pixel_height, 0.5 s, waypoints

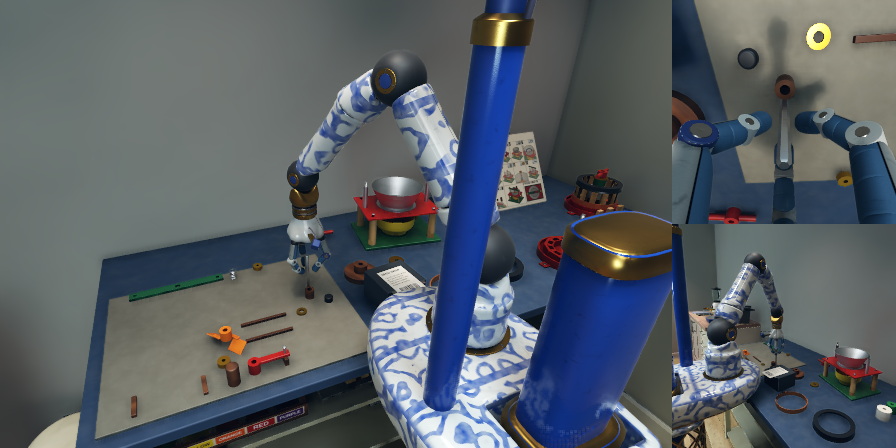R -75 593 890, 0 100 1, -98 0 18, 24, tips 0 -21 145, 17 10 145, -17 10 145. Base. Camera 686, 0 47 88, 100 0 0

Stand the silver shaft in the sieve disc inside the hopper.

R306274064500500500506t500498502i502501502m498501502 B500500500
